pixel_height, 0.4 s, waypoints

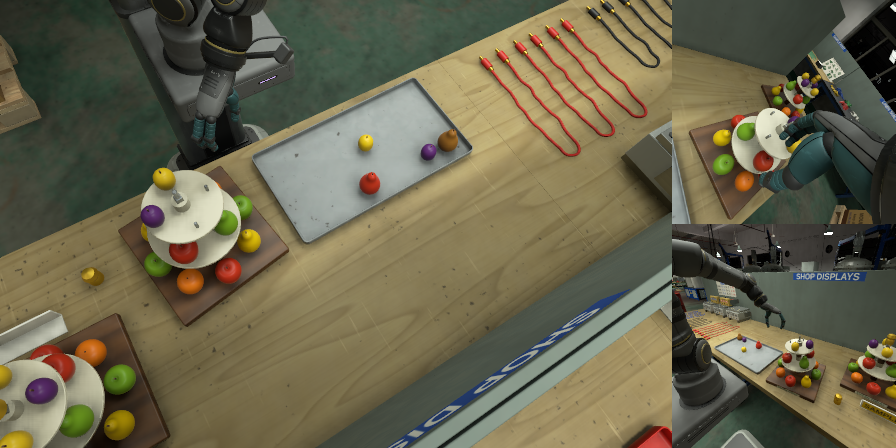R -148 625 421, -1 100 0, -50 0 -87, 51, tips 13 7 104, 18 72 105, 3 71 106. Base. Camera 909, 6 92 38, 100 -6 0

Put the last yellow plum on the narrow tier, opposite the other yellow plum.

R304114233500472500501t500501500i500500500m500500500 B500500500
